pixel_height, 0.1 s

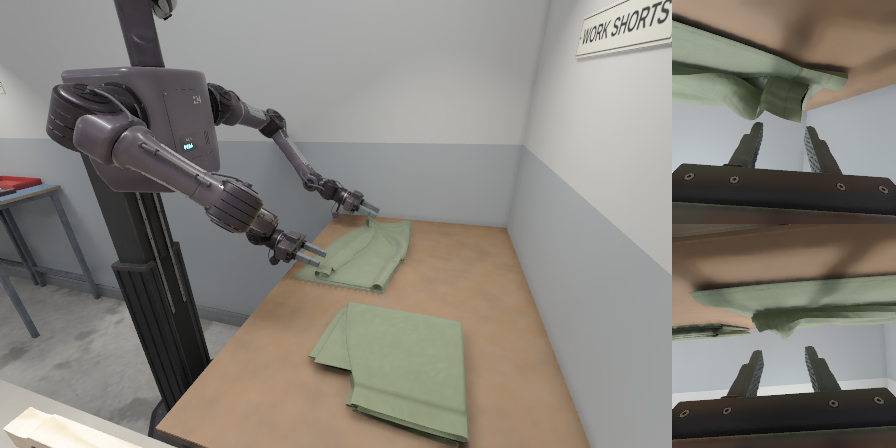R -71 478 828, 90 31 -30, 32 0 95, 48. L 137 472 1165, 87 39 -29, 32 0 95, 47. Base. Camera 538, -2 40 91, 100 4 0

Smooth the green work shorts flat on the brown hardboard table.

R316257062500500501500 L372211067500500499503 B500500500
